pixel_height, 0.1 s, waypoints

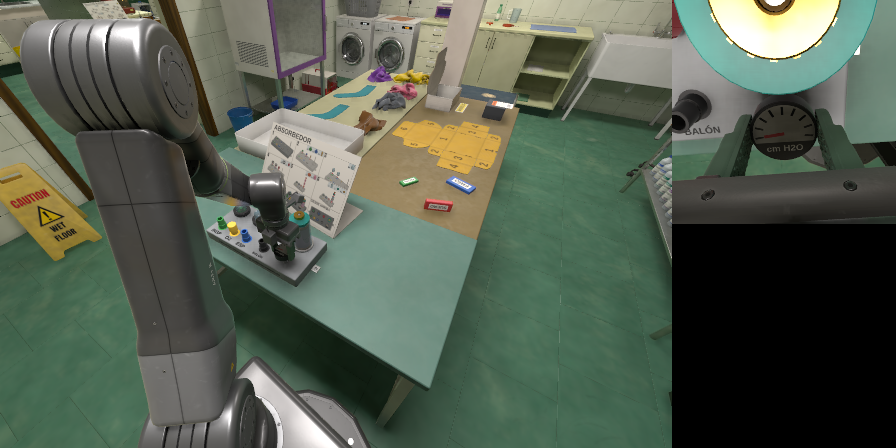R -153 606 490, 0 100 0, 86 0 -52, 51. Base. Head -52 45. Camera 696, 0 71 71, 100 0 0

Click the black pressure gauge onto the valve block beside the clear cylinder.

R282253080500501500490 B500500500
